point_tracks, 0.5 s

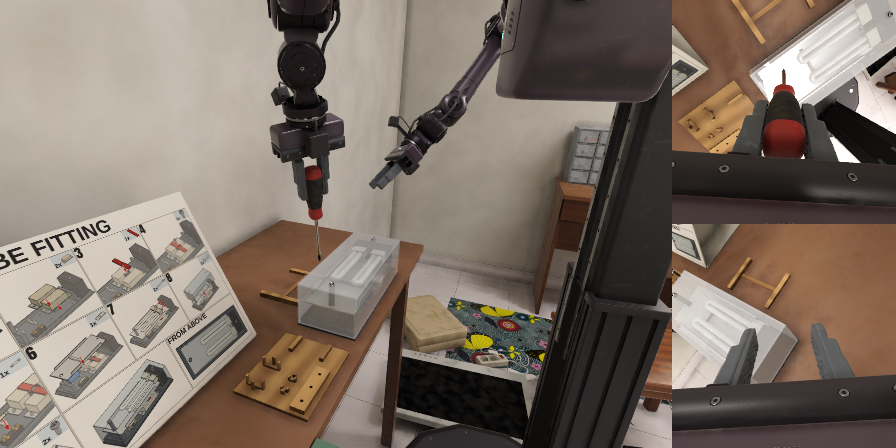R 110 -105 988, -70 71 -10, -24 -10 96, 49. L -40 -61 663, 5 82 56, 88 -30 36, 29. Base. Camera 454, 2 -94 -35
0: (408.2, 150.7, 0.999)
1: (381.8, 182.6, 0.955)
2: (372.6, 182.6, 1.021)
10: (305.6, 121.4, 0.595)
11: (324.5, 184.6, 0.672)
12: (299.1, 192.1, 0.654)
base: (0.000, 0.000, 0.000)

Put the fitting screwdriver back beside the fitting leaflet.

0: (402.5, 164.1, 0.949)
1: (375.8, 190.6, 0.880)
2: (359.5, 187.9, 0.938)
10: (288.7, 129.4, 0.584)
11: (308.8, 185.0, 0.675)
12: (292.0, 196.2, 0.656)
